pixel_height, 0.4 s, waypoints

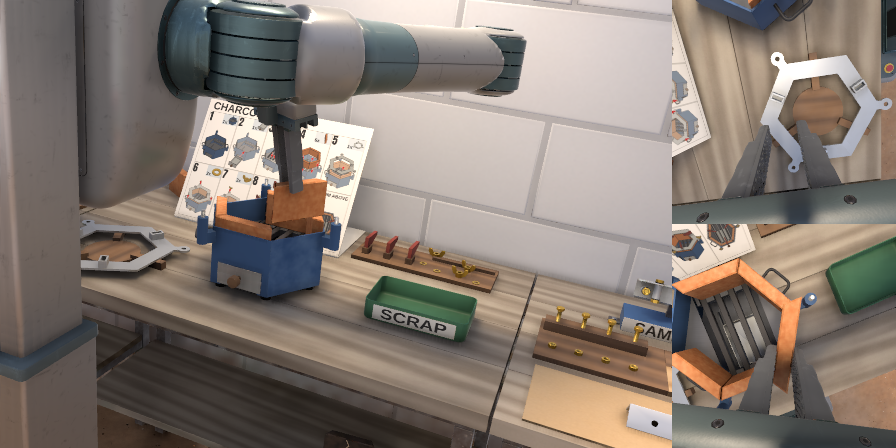R -42 363 1159, 16 98 13, 62 0 -79, 19. L -341 402 1324, 0 100 0, -38 0 -93, 32. Base. Camera 589, 4 35 94, 99 -11 0

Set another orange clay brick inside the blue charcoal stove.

R291189213500501499481 L146161187 B500500500
